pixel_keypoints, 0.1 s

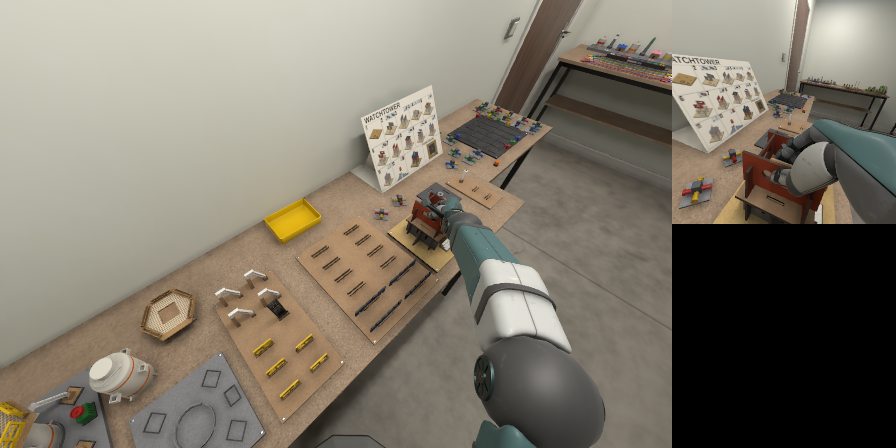R 289 -31 802, -31 16 94, 75 -56 35, 0, tips 16 41 124, 24 53 125, 6 52 124. Base. Head 91 50. Camera 732, 0 -64 -77

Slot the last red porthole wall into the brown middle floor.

R621475508589490506595483509t504539476i495478489m497476482 E499500
